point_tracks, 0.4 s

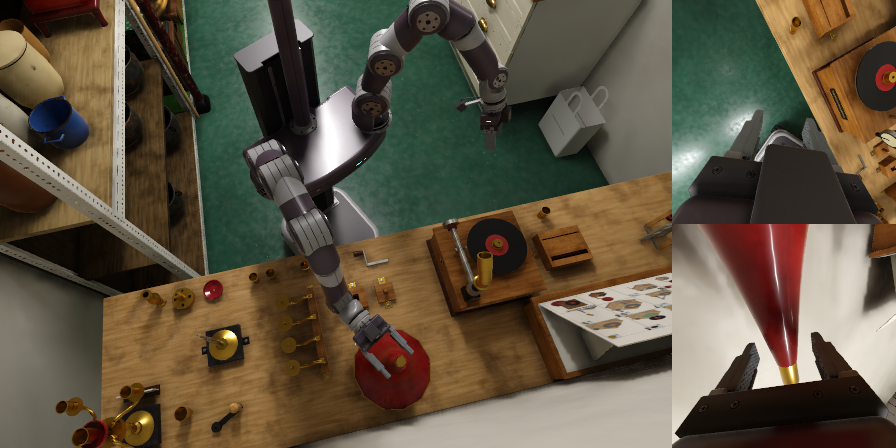R 160 357 1011, 68 66 -33, 74 -63 24, 73. L 487 -263 1209, 31 60 73, -46 77 -44, 58. Base. Camera 1289, -5 -40 -92
0: (364.3, 326.4, 1.051)
1: (384.1, 374.2, 1.000)
2: (409.3, 348.3, 1.022)
10: (492.2, 106.0, 1.121)
11: (489.1, 146.6, 1.192)
12: (496.2, 129.7, 1.226)
base: (0.000, 0.000, 0.000)

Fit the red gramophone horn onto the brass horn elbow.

0: (366.9, 328.9, 1.048)
1: (386.9, 377.0, 0.997)
2: (412.1, 350.9, 1.019)
10: (492.2, 106.1, 1.121)
11: (489.1, 146.7, 1.192)
12: (496.1, 129.7, 1.226)
